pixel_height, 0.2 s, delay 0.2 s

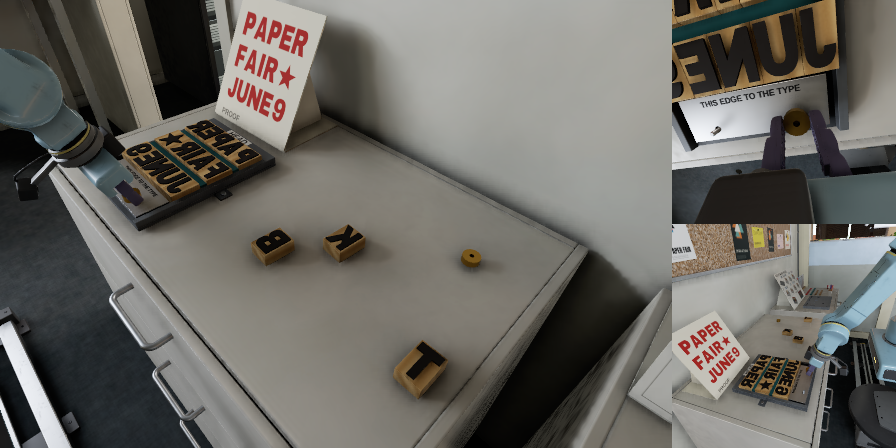R -325 399 516, 25 93 25, 71 0 -70, 25. Base. Camera 434, 2 67 74, 100 -2 0

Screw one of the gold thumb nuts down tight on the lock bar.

R130186035501588501490 B500500500
